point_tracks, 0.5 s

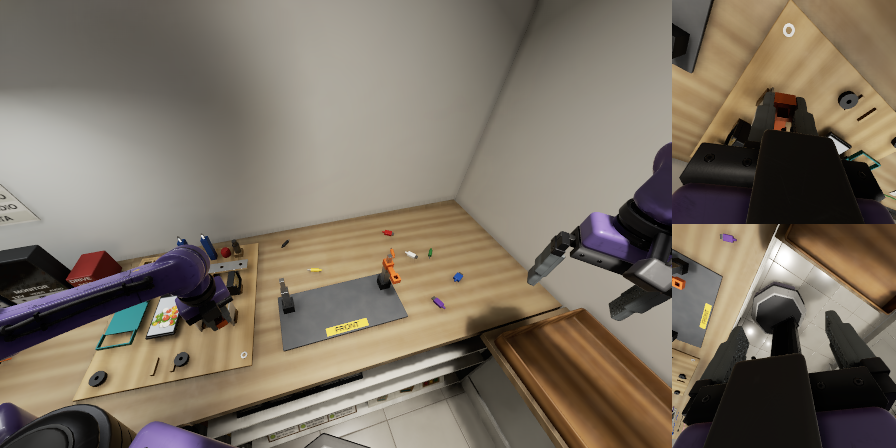R 363 101 367, 0 72 69, 84 38 -40, 94. L -285 235 593, 0 73 69, -78 43 -46, 23. Base. Camera 683, 0 -73 -69
0: (643.5, 235.1, 0.284)
1: (530.7, 272.4, 0.390)
2: (623.5, 309.1, 0.344)
10: (200.0, 292.9, 0.511)
11: (210.1, 324.3, 0.583)
12: (227.5, 313.5, 0.603)
base: (0.000, 0.000, 0.000)

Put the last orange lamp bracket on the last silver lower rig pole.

0: (642.8, 234.6, 0.285)
1: (530.4, 272.1, 0.390)
2: (623.0, 308.7, 0.345)
10: (232.2, 248.3, 0.524)
11: (243.1, 282.6, 0.601)
12: (248.9, 276.6, 0.613)
